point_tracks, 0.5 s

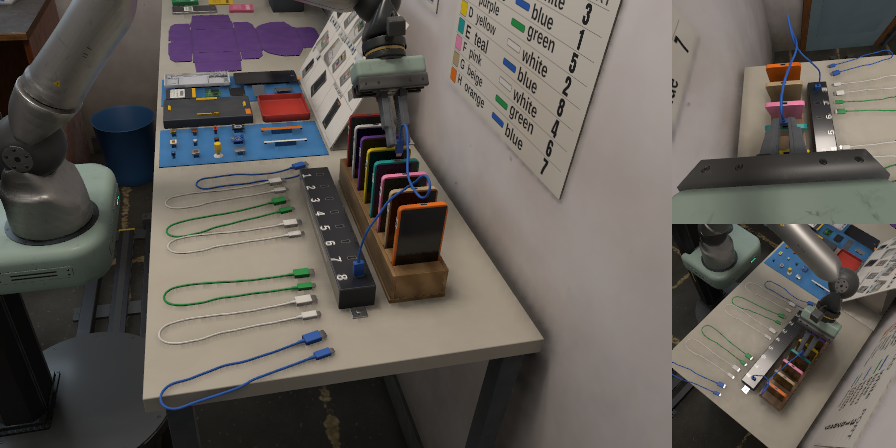R 96 -134 919, 14 99 -4, -97 13 -21, 11. Base. Camera 621, 4 -81 -59
0: (385.5, 61.4, 0.924)
1: (406.3, 135.9, 0.922)
2: (387.4, 137.9, 0.916)
base: (0.000, 0.000, 0.000)

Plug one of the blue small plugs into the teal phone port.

0: (383.1, 70.2, 0.935)
1: (400.6, 144.0, 0.931)
2: (388.6, 145.4, 0.927)
